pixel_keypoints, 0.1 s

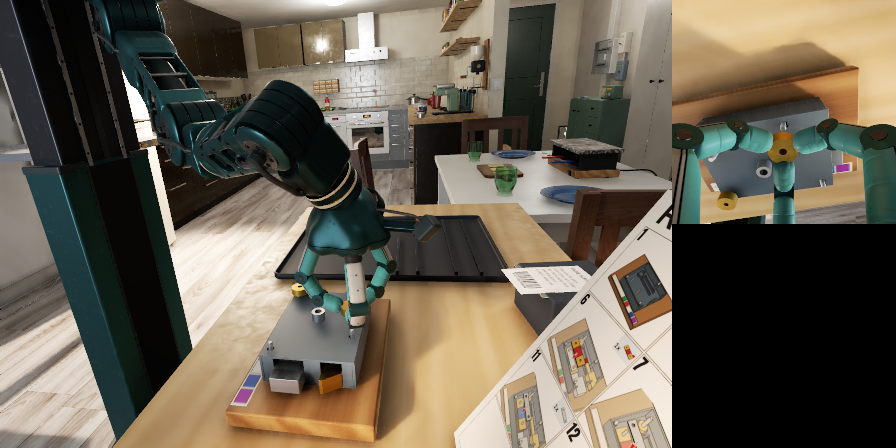R 18 111 471, 6 94 32, -79 24 -56, 20, tips 0 -20 135, 15 9 136, -15 9 136. Base. Camera 1154, -7 -94 -33

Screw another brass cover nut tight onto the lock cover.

R509506508521635498506648517t500504498i492495494m508494494 B500500500
